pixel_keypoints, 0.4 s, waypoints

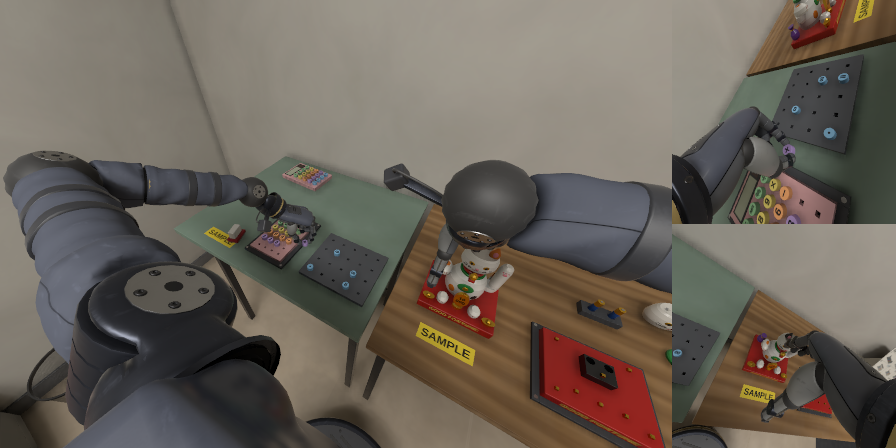R 195 60 415, 0 72 69, 67 -51 53, 96, tips 15 -12 123, 21 106 124, 4 106 125, -13 107 122, -28 104 102. L -94 51 727, 2 71 70, -97 19 -16, 5, tips 15 -32 124, 16 -60 126, 7 -45 63, -10 -42 56, -22 -42 51. Base. Camera 601, 0 -72 -69

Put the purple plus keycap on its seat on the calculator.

R638470499 L439481513444525512449523510t501485495i503514495m500500500r500500500l500500500 B500500500
